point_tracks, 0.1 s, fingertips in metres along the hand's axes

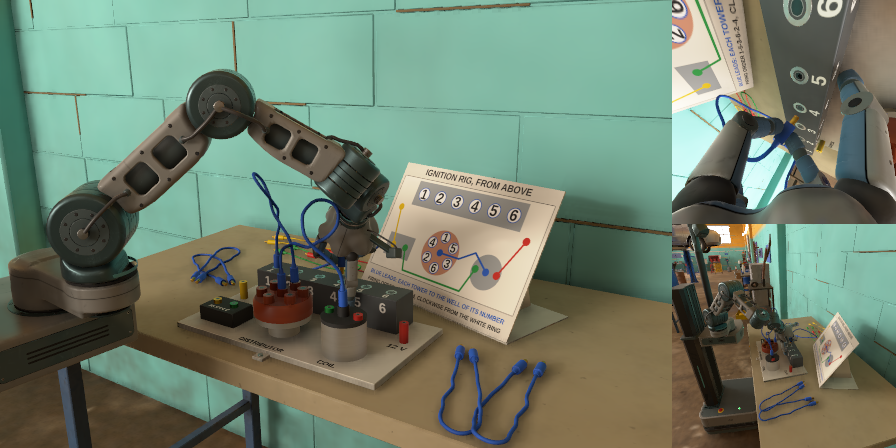R 11 68 1292, -12 52 85, -98 7 -18, 9, tips 0 -14 156, 97 0 156, 0 14 156, -110 0 150. Base. Camera 529, -2 -96 -27
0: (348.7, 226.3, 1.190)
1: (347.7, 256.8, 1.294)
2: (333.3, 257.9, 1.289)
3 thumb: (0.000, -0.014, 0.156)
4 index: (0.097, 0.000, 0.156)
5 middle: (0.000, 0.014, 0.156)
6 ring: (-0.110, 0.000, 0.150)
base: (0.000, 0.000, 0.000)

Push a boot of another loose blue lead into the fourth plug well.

0: (348.7, 226.4, 1.190)
1: (345.5, 256.9, 1.293)
2: (335.6, 257.8, 1.290)
3 thumb: (0.000, 0.004, 0.147)
4 index: (0.098, 0.000, 0.156)
5 middle: (0.000, -0.013, 0.139)
